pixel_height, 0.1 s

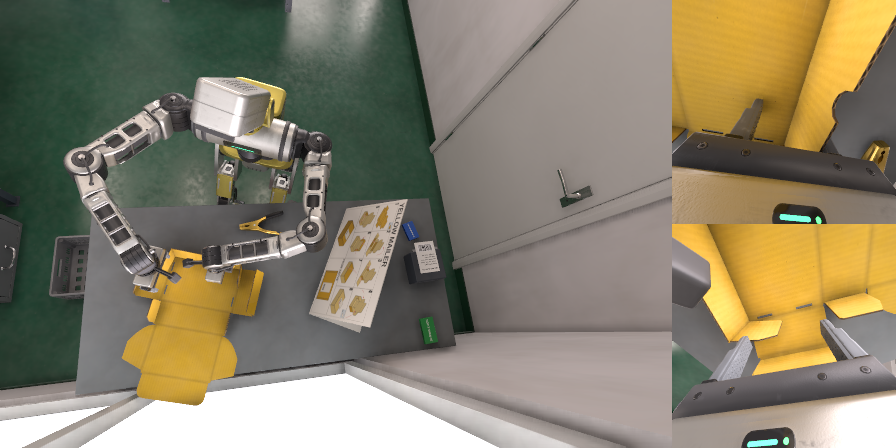R -326 1174 180, 0 100 0, -19 0 -98, 96. L -153 1253 208, 0 100 0, 17 -1 99, 57. Base. Camera 1268, 18 94 30, 98 -19 0

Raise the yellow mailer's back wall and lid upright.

R154282104500498499500 L221270000502500500501 B500500500
